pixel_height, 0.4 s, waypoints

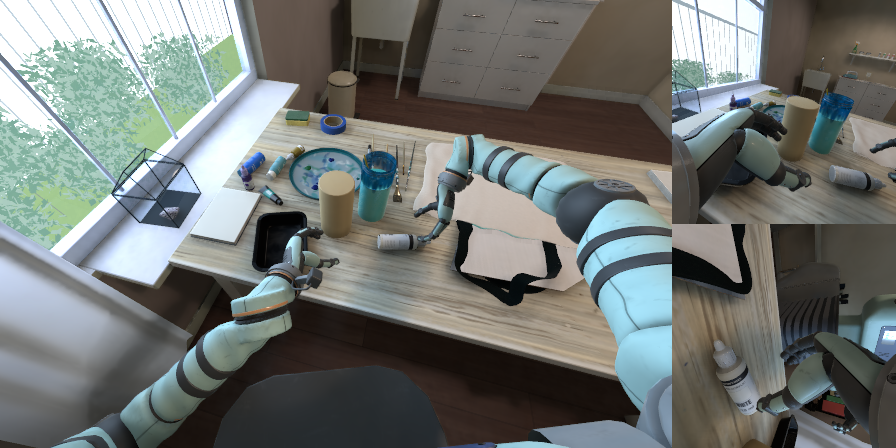R 221 530 393, -55 83 2, 1 3 -100, 62, tips 12 2 105, 18 76 106, 3 76 105. L -18 455 283, 71 56 43, 48 6 -88, 60, tips 13 -3 105, 17 -76 105, 3 -76 105. Camera 632, 1 80 60, 100 -1 0

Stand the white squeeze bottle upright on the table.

R406236054500500500496t500502500i500499500m500499500 L325246177500500500499t500500500i500500500m500501500
